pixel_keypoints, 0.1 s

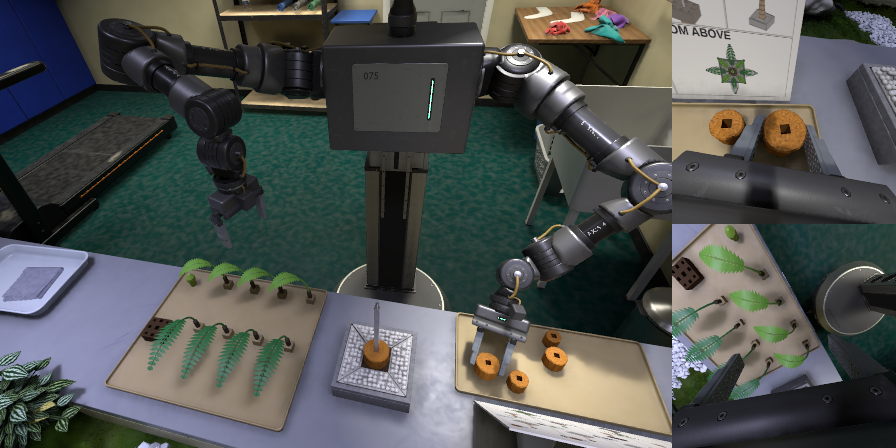R -217 9 876, 6 75 66, 55 -58 60, 110. L 338 313 817, -31 95 -5, -88 -27 38, 50. Base. Camera 845, -7 -74 -66

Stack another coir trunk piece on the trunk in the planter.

R397443500 L656610478626680477654697480 B500500500
